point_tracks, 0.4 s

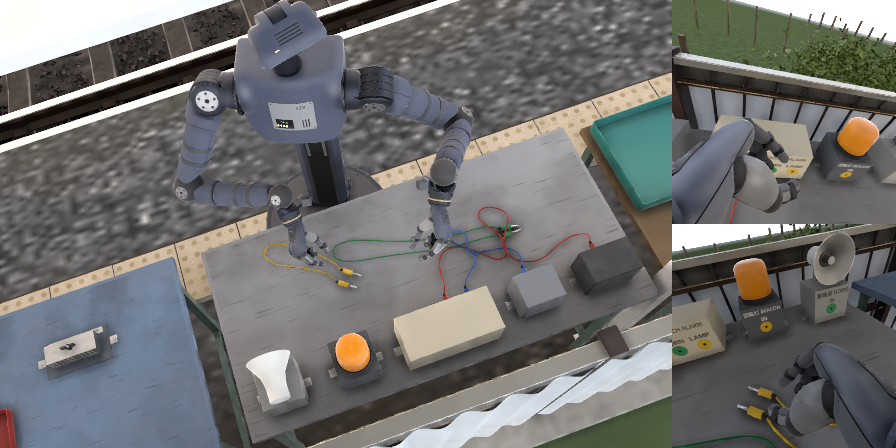R -37 97 1965, 72 44 53, -27 89 -37, 13, tips 15 27 125, 15 66 125, 6 44 74, -10 40 66, -22 39 60. L 221 72 1780, -56 66 49, -55 -74 38, 13, tips 15 -27 124, 15 -67 125, 7 -44 74, -10 -40 66, -21 -39 60. Base. Camera 1930, -9 -40 -91
0: (292.1, 238.4, 1.901)
1: (324.2, 250.5, 1.971)
2: (321.2, 260.6, 1.959)
3: (0.015, 0.027, 0.125)
4: (0.015, 0.066, 0.125)
5: (0.006, 0.044, 0.074)
6: (-0.010, 0.040, 0.066)
7: (-0.022, 0.039, 0.060)
10: (446.0, 220.0, 1.721)
11: (413.6, 245.1, 1.786)
12: (420.9, 254.4, 1.774)
13: (0.015, -0.027, 0.124)
14: (0.015, -0.067, 0.125)
15: (0.007, -0.044, 0.074)
16: (-0.010, -0.040, 0.066)
17: (-0.021, -0.039, 0.060)
base: (0.000, 0.000, 0.000)

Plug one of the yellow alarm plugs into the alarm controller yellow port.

0: (311.3, 246.1, 1.935)
1: (341.9, 259.4, 2.004)
2: (338.4, 269.1, 1.992)
6: (-0.010, 0.040, 0.067)
7: (-0.021, 0.039, 0.060)
10: (446.0, 220.1, 1.721)
11: (413.6, 245.2, 1.786)
12: (420.9, 254.4, 1.774)
13: (0.015, -0.028, 0.124)
15: (0.006, -0.044, 0.074)
16: (-0.010, -0.040, 0.065)
